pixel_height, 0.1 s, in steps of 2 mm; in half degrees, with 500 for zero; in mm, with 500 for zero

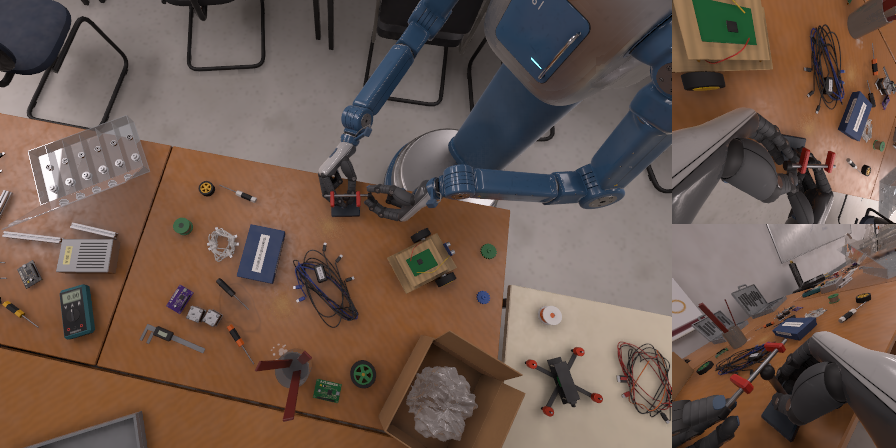R 29 1160 380, 30 50 -81, -94 -1 -35, 7, tips 21 50 176, 33 76 178, 9 79 177, -15 61 80, -31 59 72. L 116 1089 376, -89 24 39, -1 -86 50, 25, tips 21 -43 177, 33 -90 178, 9 -90 177, -14 -57 94, -30 -55 84. Camera 1977, 0 97 25, 100 0 0

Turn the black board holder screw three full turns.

R344200409500500500493t503515495i499494497m499491496r500500500l501500500 L371194443501501500501t500500500i500500500m500500500r500500500l500500500
